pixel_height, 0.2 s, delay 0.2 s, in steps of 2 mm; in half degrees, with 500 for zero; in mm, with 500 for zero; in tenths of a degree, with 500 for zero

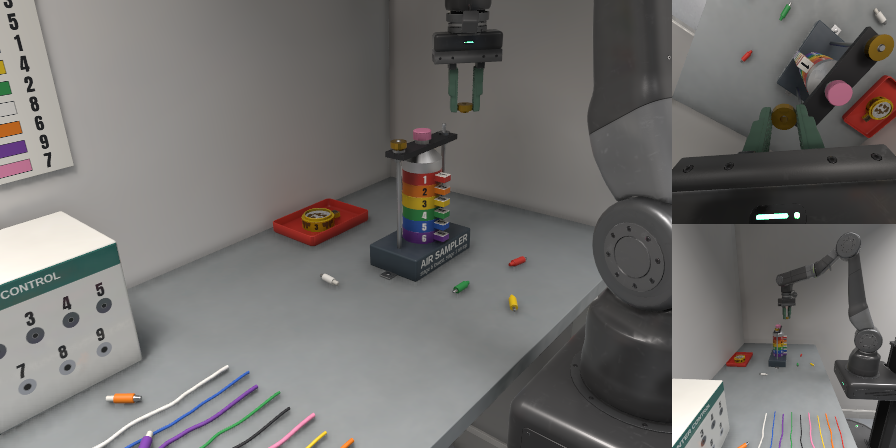R 214 228 1013, 1 100 -1, -100 1 7, 27. Base. Camera 1323, -2 40 92, 100 5 0

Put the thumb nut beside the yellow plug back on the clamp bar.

R443108539501470501474 B500500500
